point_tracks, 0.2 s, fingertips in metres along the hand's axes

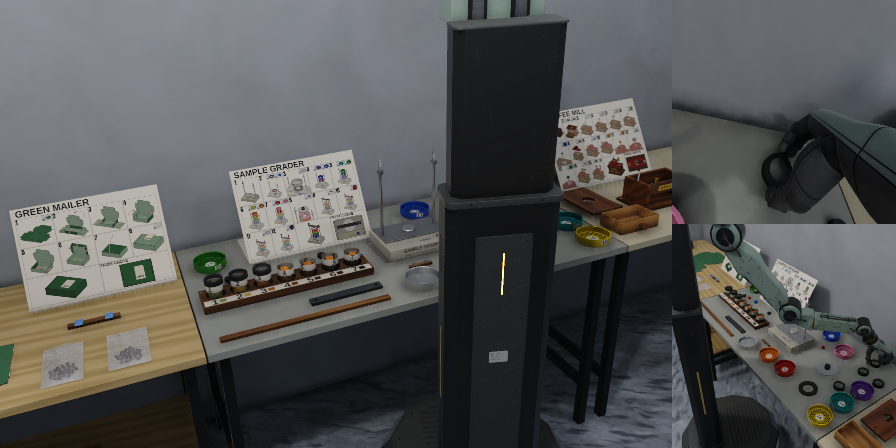R 559 -127 2387, 7 90 43, 17 -43 89, 58, tips 20 17 148, 30 93 150, 8 96 149, -13 49 80. Base. Camera 957, -6 -90 -42
0: (485.6, 158.7, 2.336)
1: (484.9, 193.1, 2.353)
2: (484.1, 185.1, 2.422)
3 thumb: (0.020, 0.017, 0.148)
4 index: (0.030, 0.093, 0.150)
5 middle: (0.008, 0.096, 0.149)
6 ring: (-0.013, 0.049, 0.080)
base: (0.000, 0.000, 0.000)

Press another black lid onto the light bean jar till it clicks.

0: (485.8, 159.8, 2.337)
1: (485.0, 193.8, 2.357)
2: (484.3, 186.6, 2.419)
3 thumb: (0.020, 0.021, 0.148)
4 index: (0.030, 0.088, 0.150)
5 middle: (0.008, 0.091, 0.149)
6 ring: (-0.013, 0.049, 0.079)
